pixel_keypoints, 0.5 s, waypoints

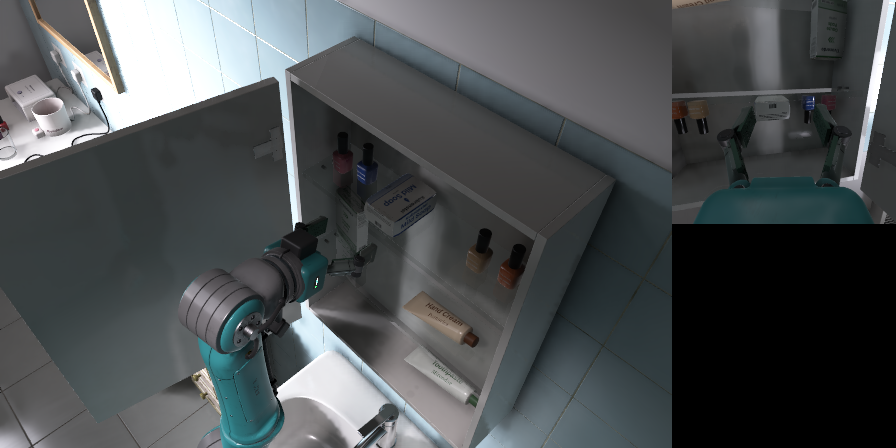R 12 21 820, 59 -32 74, -79 -44 44, 74. Camera 2203, -1 -68 -73

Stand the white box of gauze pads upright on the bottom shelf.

R471630612508573642467565601
